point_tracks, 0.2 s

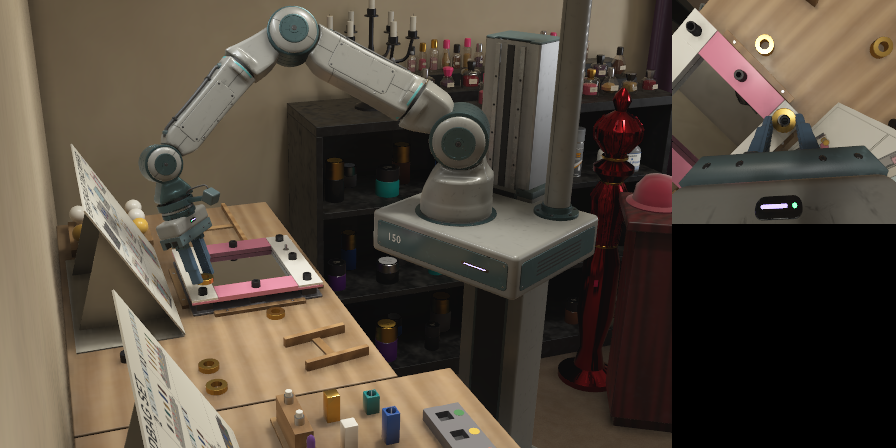R -257 94 1612, 30 92 24, -36 35 -87, 32. Base. Camera 760, 0 -93 -37
0: (179.0, 214.3, 1.582)
1: (207.5, 267.0, 1.634)
2: (193.9, 277.8, 1.589)
base: (0.000, 0.000, 0.000)

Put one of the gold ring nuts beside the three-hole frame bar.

0: (177.4, 219.6, 1.587)
1: (201.6, 275.3, 1.625)
2: (196.3, 279.5, 1.608)
base: (0.000, 0.000, -0.001)
